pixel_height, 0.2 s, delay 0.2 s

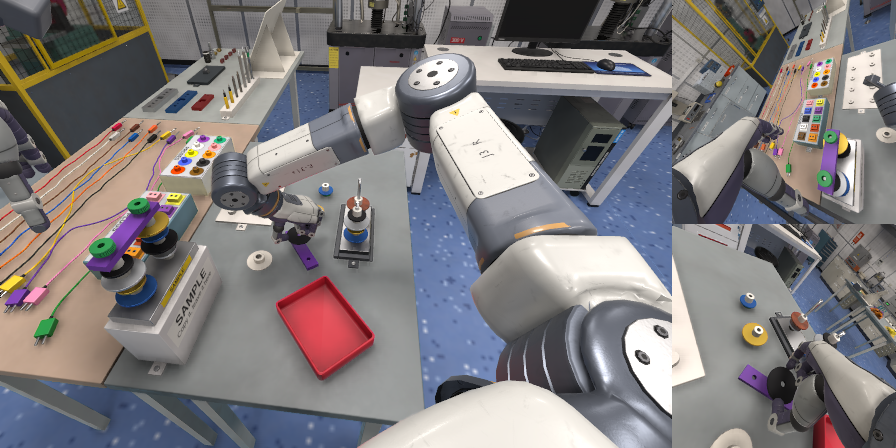R -81 493 466, -1 100 1, 86 0 51, 31, tips 17 16 109, 17 78 109, 6 46 63, -10 42 56, -22 42 51. L -327 210 267, 0 100 0, 58 0 -81, 96, tips 15 12 123, 21 -106 124, 4 -106 125, -13 -107 122, -28 -104 102. Base. Head -36 45. Camera 538, 0 70 71, 100 0 0

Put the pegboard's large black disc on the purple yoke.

R299240028500502499484t502518495i502482494m500500500r500500500l500500500 L034189328 B500500500
